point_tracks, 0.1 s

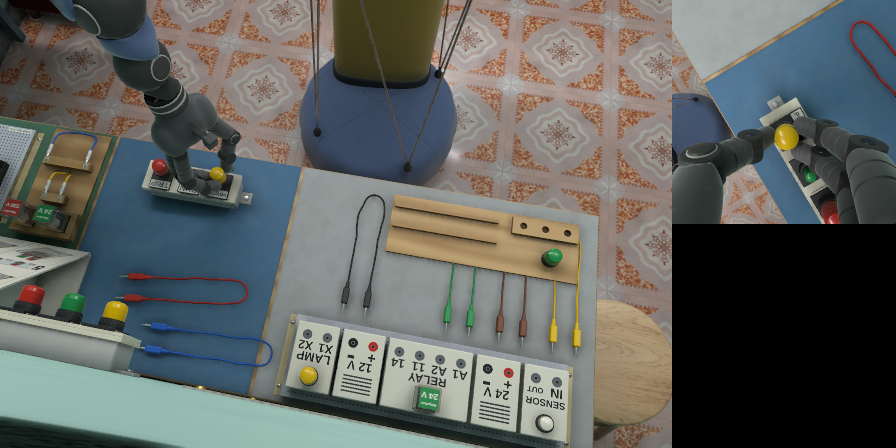R -215 -95 959, 20 49 85, -71 67 -22, 16, tips 0 -20 177, 15 20 178, -15 19 178. Base. Camera 949, -2 -34 -94
0: (186.6, 127.8, 0.857)
1: (223.3, 163.8, 0.963)
2: (208.0, 176.9, 0.955)
3: (0.000, -0.020, 0.177)
4: (0.015, 0.020, 0.178)
5: (-0.015, 0.019, 0.178)
base: (0.000, 0.000, 0.000)

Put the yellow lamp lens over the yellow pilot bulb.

0: (192.6, 132.7, 0.851)
1: (220.6, 167.2, 0.962)
2: (211.6, 174.8, 0.957)
3: (0.000, -0.012, 0.173)
4: (0.015, 0.013, 0.176)
5: (-0.015, 0.014, 0.176)
base: (0.000, 0.000, 0.001)
